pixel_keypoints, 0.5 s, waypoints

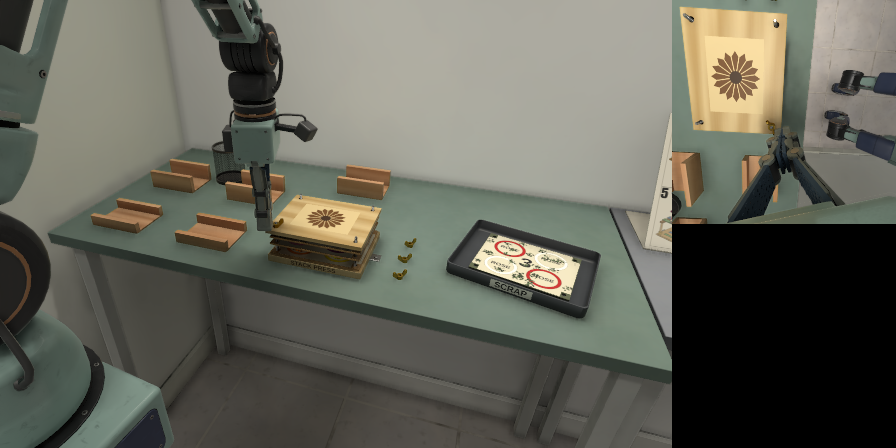R -124 -8 772, -1 86 50, 0 50 -86, 0. Base. Camera 478, 1 -86 -51

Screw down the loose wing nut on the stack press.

R418396509424487512421497506 B500500500
